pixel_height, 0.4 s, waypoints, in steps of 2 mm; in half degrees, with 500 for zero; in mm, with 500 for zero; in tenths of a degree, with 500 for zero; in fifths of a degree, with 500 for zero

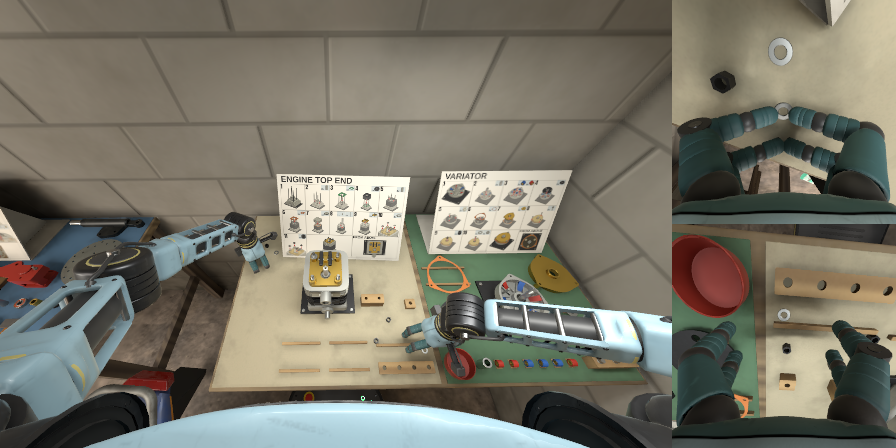R 250 672 131, 0 100 0, -100 0 -10, 100, tips 19 -58 131, 19 58 131, -19 58 131, -19 -58 131. L -279 731 398, 0 100 0, 50 0 -87, 8, tips 19 11 109, 19 -13 109, -19 -7 109, -19 7 109. Base. Head 0 52. Camera 1526, 0 78 62, 100 0 0

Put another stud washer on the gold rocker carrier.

R427339427500500500512t500493500i500507500m500508500r500493500 L259262396499499500492t500496499i500505498m500502498r500498498 B500500500 E501499
